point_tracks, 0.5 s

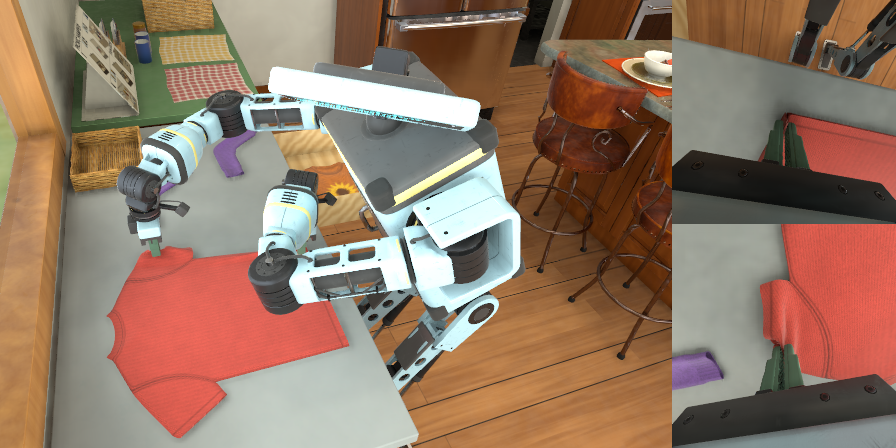R -451 65 1269, -7 73 67, 32 66 -68, 4. L -93 63 1329, -6 74 67, 32 65 -69, 5. Base. Camera 1741, 5 -75 -65
0: (145.9, 212.9, 1.188)
1: (154.3, 245.6, 1.278)
2: (155.0, 252.1, 1.261)
10: (300.1, 212.5, 1.248)
11: (300.9, 250.2, 1.320)
12: (298.3, 243.7, 1.337)
base: (0.000, 0.000, 0.000)

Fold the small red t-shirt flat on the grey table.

0: (146.4, 209.5, 1.135)
1: (152.3, 242.3, 1.225)
2: (153.1, 248.6, 1.212)
10: (302.9, 213.8, 1.222)
11: (302.2, 249.6, 1.302)
12: (299.4, 241.9, 1.319)
